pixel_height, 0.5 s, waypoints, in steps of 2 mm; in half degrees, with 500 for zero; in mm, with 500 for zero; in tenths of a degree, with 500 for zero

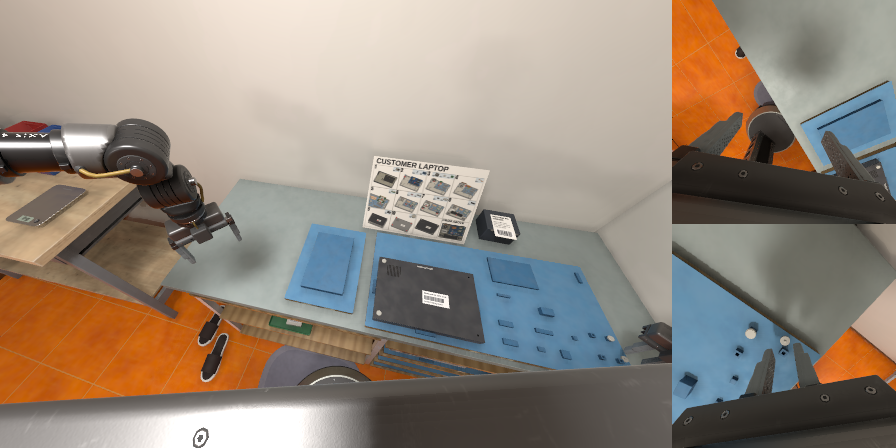R 832 707 106, 2 100 -1, 59 -2 -80, 27. L -317 494 324, 0 100 0, 82 0 58, 110. Base. Camera 1593, 0 78 63, 100 0 0

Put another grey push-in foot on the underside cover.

R638356441501508502500 L214246549 B500500500
